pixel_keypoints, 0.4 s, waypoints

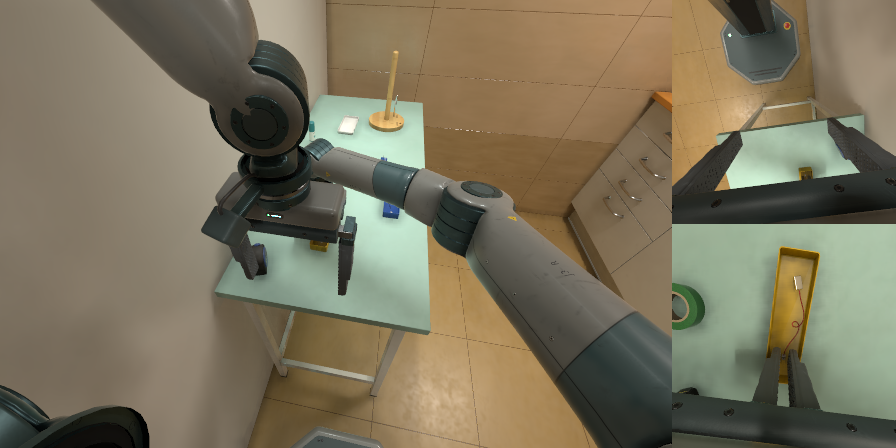R -41 31 815, 0 68 73, 97 17 -15, 12. L -58 77 416, 0 68 73, -98 -14 13, 128. Camera 1497, 0 -68 -74

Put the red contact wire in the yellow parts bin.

R483429428479481436490484436 L449493499412565499509589500
